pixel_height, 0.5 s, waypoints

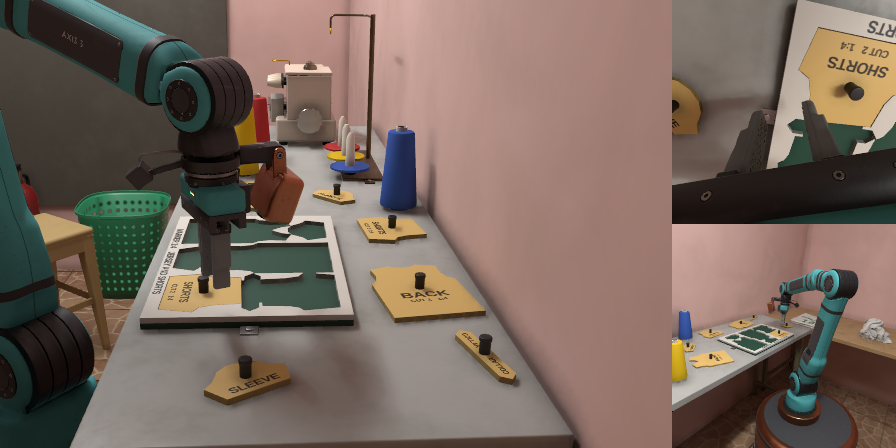R -146 352 858, 1 100 1, -47 -1 88, 36. Camera 430, 1 32 95, 100 -2 0

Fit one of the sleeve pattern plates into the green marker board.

R244335057499494501500
